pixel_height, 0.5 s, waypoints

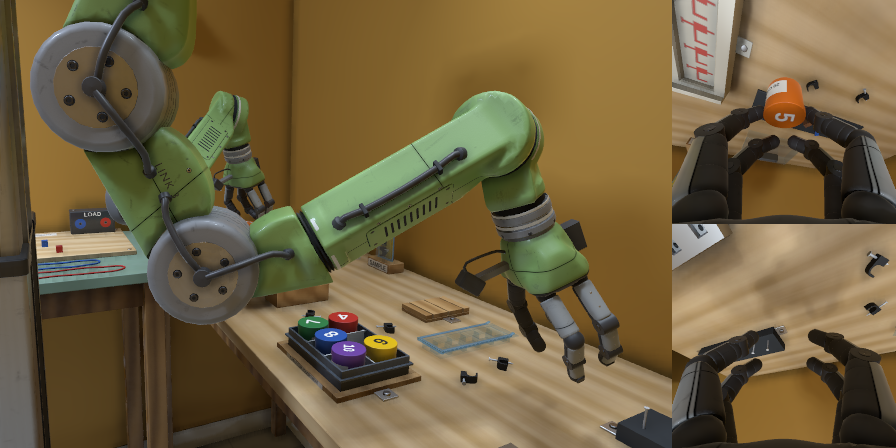R 268 231 533, 43 90 7, -17 0 99, 55, tips 19 -36 147, 18 35 147, -18 35 146, -18 -35 146. L -183 215 1164, 17 94 29, -80 -4 60, 40, tips 18 28 147, 18 -28 146, -18 -12 143, -18 12 143. Base. Camera 333, 1 19 98, 100 -4 0

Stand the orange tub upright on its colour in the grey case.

R568346103500500500501t500500500i500500500m500500500r500501500 L283229116495535499485t500491498i500513497m500497501r500503501 B500500500
